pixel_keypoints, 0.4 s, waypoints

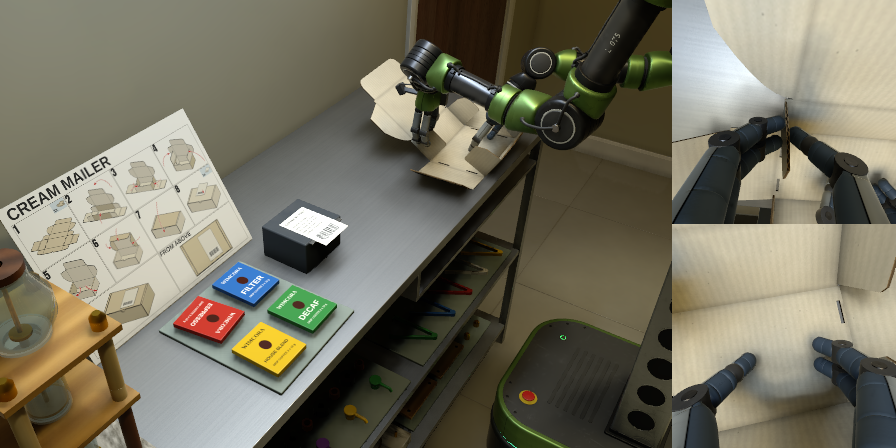R 364 -213 1747, -28 55 79, 60 -54 59, 59, tips 0 -38 146, 12 37 147, -12 39 146. L 215 -209 1679, -3 79 62, 52 -52 68, 3, tips 0 12 146, 12 -8 147, -12 -8 147. Base. Camera 891, 0 -80 -59

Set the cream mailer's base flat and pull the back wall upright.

R664330503634390503651365504t500492500i500499500m500499500 L615315485597369492594373495t500483492i500513494m500514494 B500500500
